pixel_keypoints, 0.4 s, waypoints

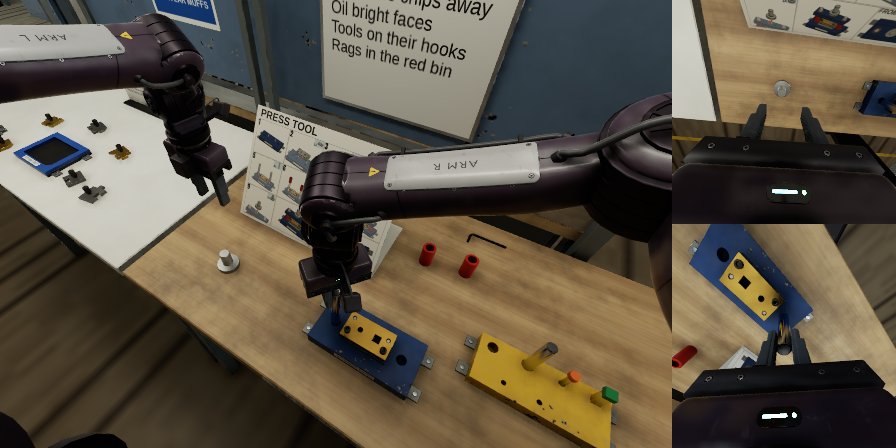R -1 138 592, 0 66 75, -94 25 -22, 19. L -250 -61 646, 0 66 75, 86 38 -33, 49. Base. Camera 667, 0 -66 -75

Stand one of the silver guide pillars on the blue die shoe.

R498559513503610508493615515 L357379501 B500500500
